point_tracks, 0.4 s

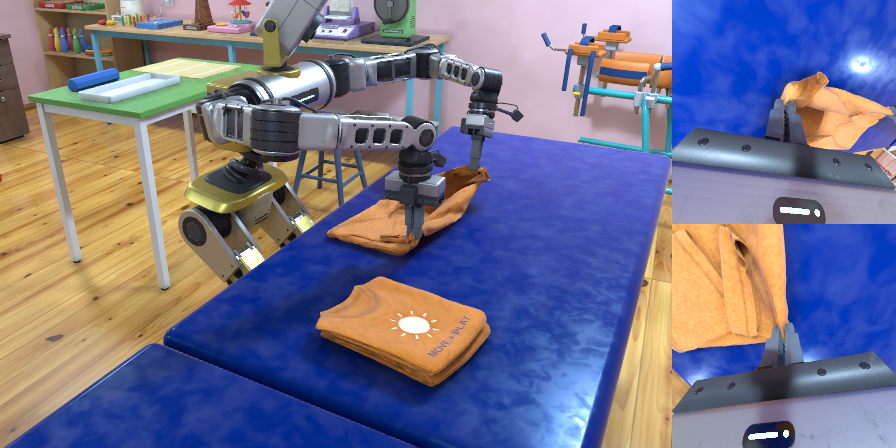R 161 17 1265, 4 91 41, 88 16 -44, 5. L 345 -146 1534, -12 99 12, -43 5 -90, 4. Base. Camera 615, -1 -90 -43
0: (414.2, 176.2, 1.215)
1: (407.5, 230.1, 1.271)
2: (419.0, 232.2, 1.260)
10: (480.4, 116.0, 1.520)
11: (472.2, 164.2, 1.524)
12: (474.4, 164.6, 1.545)
base: (0.000, 0.000, 0.000)

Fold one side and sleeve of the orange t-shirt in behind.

0: (411.2, 153.0, 1.196)
1: (409.2, 209.7, 1.247)
2: (421.2, 210.7, 1.235)
10: (478.7, 101.8, 1.511)
11: (474.2, 150.5, 1.508)
12: (476.8, 151.2, 1.530)
